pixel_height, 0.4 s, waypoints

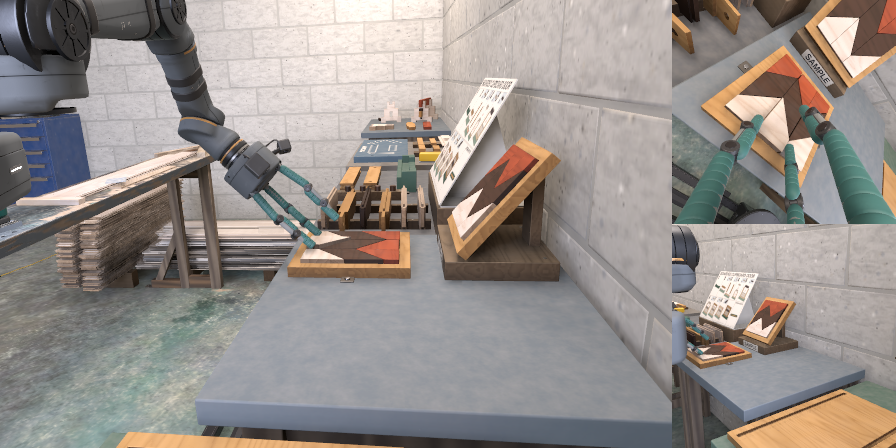R -45 280 932, 71 69 -10, 69 -72 -9, 65. Base. Camera 338, -1 28 96, 100 4 0

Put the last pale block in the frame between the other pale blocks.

R318228058500500500510
